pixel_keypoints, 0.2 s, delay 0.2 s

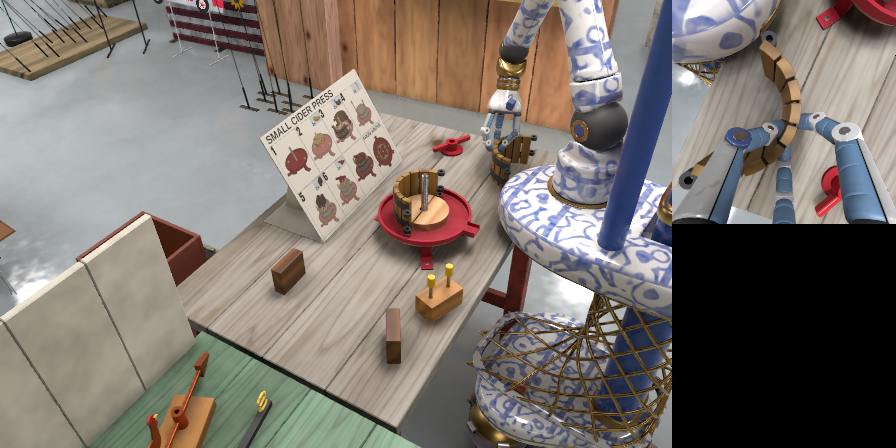R 439 -211 1531, -9 96 26, -79 -22 57, 22, tips 0 -8 147, 21 12 147, -22 13 148. Base. Camera 914, -8 -78 -62

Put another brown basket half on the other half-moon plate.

R662301461661371474650370464t500521488i493481493m509480492 B500500500
